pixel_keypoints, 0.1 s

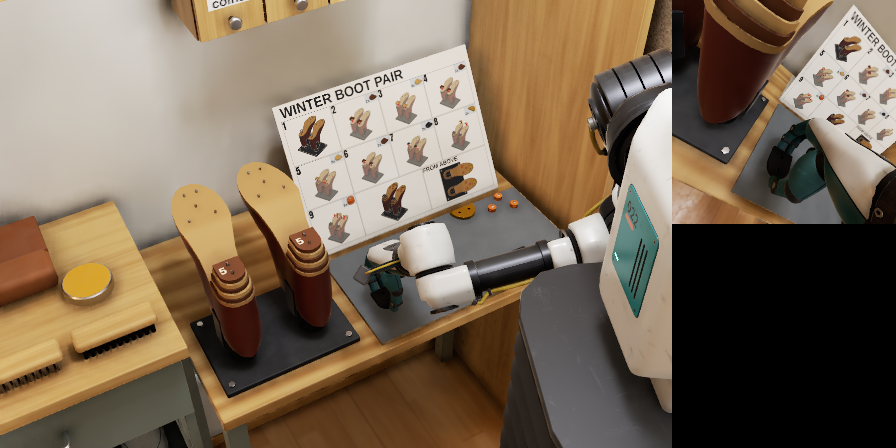R 86 122 1496, 4 73 68, -44 -60 67, 41, tips 15 18 124, 23 74 125, 6 74 125, -10 41 61, -21 40 55. Base. Camera 1912, -4 -73 -68

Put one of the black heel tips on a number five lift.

R540492473548582477534557471t500504500i500499500m500498499r500500500l500500500 B500500500
